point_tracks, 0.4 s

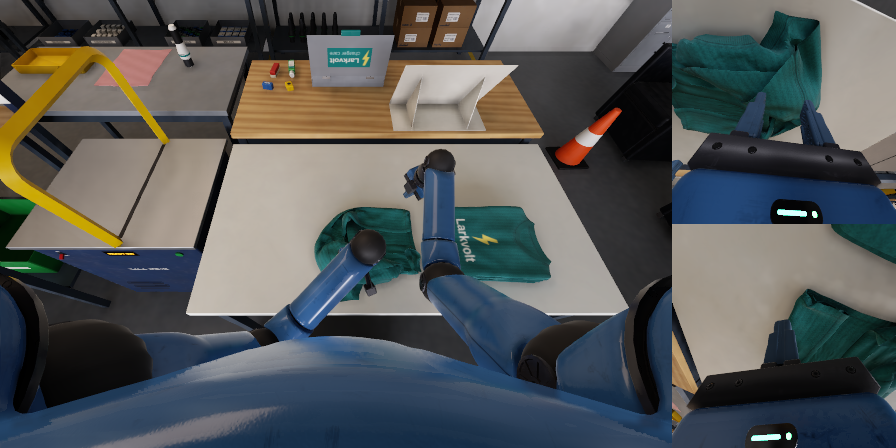R 255 -106 899, -9 25 96, 44 88 -18, 0. L 45 117 766, -11 31 94, -99 4 -13, 50. Base. Head 0 60. Camera 846, 0 -50 -87
0: (422.0, 178.6, 0.783)
1: (406.2, 190.3, 0.901)
2: (409.0, 195.2, 0.897)
10: (358.1, 254.6, 0.653)
11: (338.6, 263.0, 0.761)
12: (361.5, 261.5, 0.771)
base: (0.000, 0.000, 0.000)
head: (0.002, 1.046)

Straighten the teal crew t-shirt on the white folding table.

0: (414.0, 181.6, 0.793)
1: (401.1, 194.7, 0.910)
2: (404.3, 200.4, 0.904)
10: (343.7, 266.3, 0.650)
11: (330.1, 278.9, 0.756)
12: (352.2, 271.7, 0.766)
